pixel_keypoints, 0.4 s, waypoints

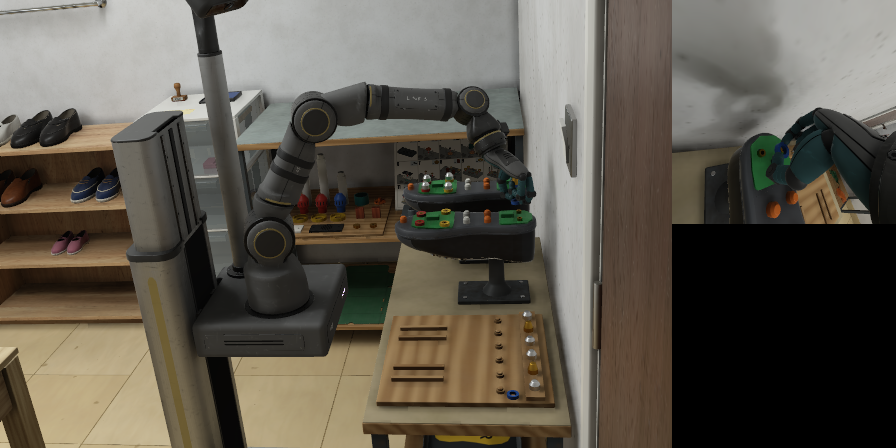R 357 -39 1562, 12 93 36, 54 25 -81, 7, tips 15 25 90, 15 52 92, 6 37 55. Base. Camera 790, -11 -92 -38

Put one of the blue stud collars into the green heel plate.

R679392510677475509684479512t500502499i501496498m500500500 B500500500
